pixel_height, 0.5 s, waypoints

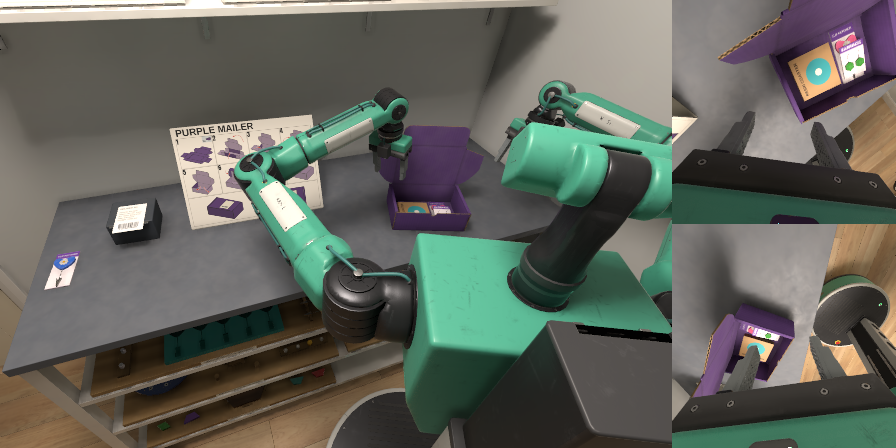R 530 530 865, -27 96 -9, 54 8 -84, 64. L 183 562 857, 15 99 8, 82 -8 -57, 72. Base. Camera 747, 3 67 74, 100 -4 0

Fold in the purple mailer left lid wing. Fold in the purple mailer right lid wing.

R499150229492540508500 L374160215508540493492 B500500500
